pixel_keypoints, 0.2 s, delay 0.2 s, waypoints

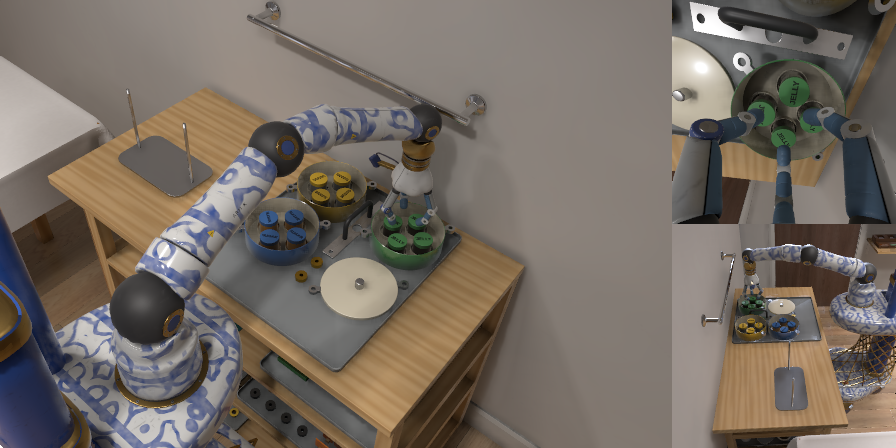R 156 -22 1466, -6 70 71, 86 -33 40, 52, tips 0 -34 147, 29 17 147, -30 17 147. Base. Camera 1121, 5 -70 -71

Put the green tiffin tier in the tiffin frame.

R580433507558500507587483508t500500500i500500500m500500500 B500500500
